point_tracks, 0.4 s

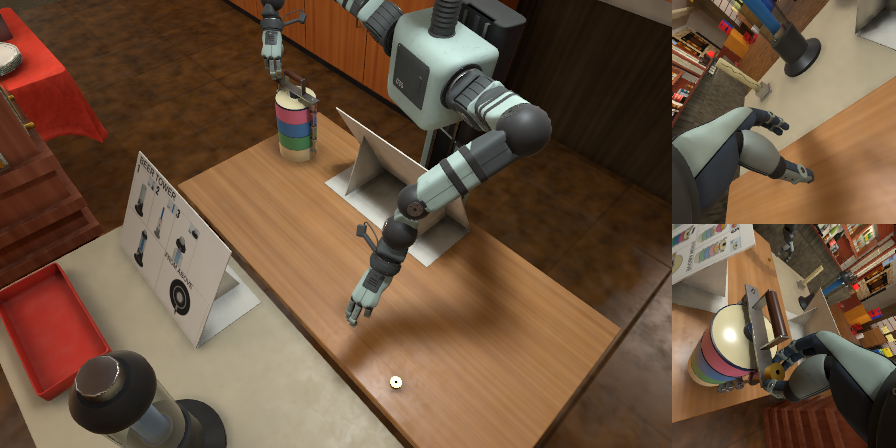R -173 -447 1296, -1 64 77, -6 77 -64, 21, tips 12 19 105, 20 53 105, 5 53 105, -8 36 47. L 55 182 954, -4 63 78, 55 -63 54, 62, tips 13 -1 106, 20 -75 105, 5 -78 105, -9 -34 56. Base. Camera 979, 2 -63 -77
0: (272.8, 33.3, 1.204)
1: (277.9, 68.8, 1.309)
2: (275.9, 76.4, 1.284)
3: (0.012, 0.019, 0.105)
4: (0.020, 0.053, 0.105)
5: (0.005, 0.053, 0.105)
6: (-0.008, 0.036, 0.047)
10: (365.5, 276.9, 0.861)
11: (369.9, 292.7, 0.976)
12: (350.2, 320.4, 0.932)
13: (0.013, -0.001, 0.106)
14: (0.020, -0.075, 0.105)
15: (0.005, -0.078, 0.105)
16: (-0.009, -0.034, 0.056)
base: (0.000, 0.000, 0.000)

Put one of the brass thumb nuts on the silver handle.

0: (272.7, 32.9, 1.203)
1: (278.3, 66.7, 1.315)
2: (275.4, 77.8, 1.277)
3: (0.012, 0.009, 0.105)
4: (0.020, 0.065, 0.105)
5: (0.005, 0.065, 0.105)
6: (-0.008, 0.034, 0.052)
10: (388.1, 316.7, 0.841)
11: (384.4, 328.2, 0.956)
12: (376.8, 358.9, 0.911)
13: (0.012, -0.008, 0.105)
14: (0.020, -0.069, 0.105)
15: (0.005, -0.070, 0.104)
16: (-0.009, -0.034, 0.055)
